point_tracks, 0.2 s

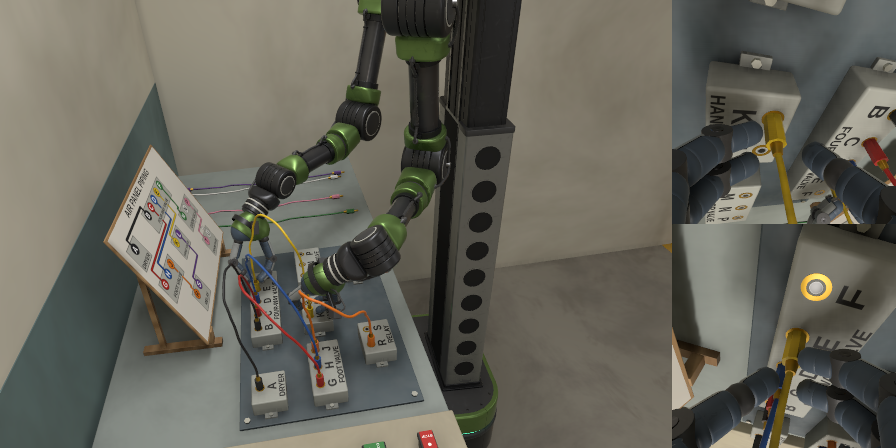R -193 125 1201, 6 100 4, 90 -7 44, 11, tips 0 -12 142, 12 17 145, -12 15 145. L -58 174 1111, -30 55 78, -93 3 -38, 26, tips 0 21 146, 12 -22 147, -12 -23 147. Base. Camera 822, -6 -84 -54
0: (249.2, 225.1, 1.196)
1: (246.3, 277.0, 1.194)
2: (259.0, 275.4, 1.208)
3: (0.000, -0.012, 0.142)
4: (0.012, 0.017, 0.145)
5: (-0.012, 0.015, 0.145)
10: (323.8, 277.8, 1.017)
11: (298.0, 304.5, 1.102)
12: (318.3, 302.5, 1.119)
13: (0.000, 0.021, 0.146)
14: (0.012, -0.022, 0.147)
15: (-0.012, -0.023, 0.147)
base: (0.000, 0.000, 0.000)

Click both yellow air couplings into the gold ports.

0: (249.2, 215.6, 1.207)
1: (244.1, 267.3, 1.203)
2: (261.2, 265.3, 1.221)
3: (0.000, -0.021, 0.145)
4: (0.012, 0.019, 0.147)
5: (-0.012, 0.019, 0.147)
10: (330.3, 274.2, 0.998)
11: (303.5, 301.6, 1.083)
12: (324.2, 299.6, 1.100)
14: (0.012, -0.023, 0.148)
15: (-0.012, -0.020, 0.147)
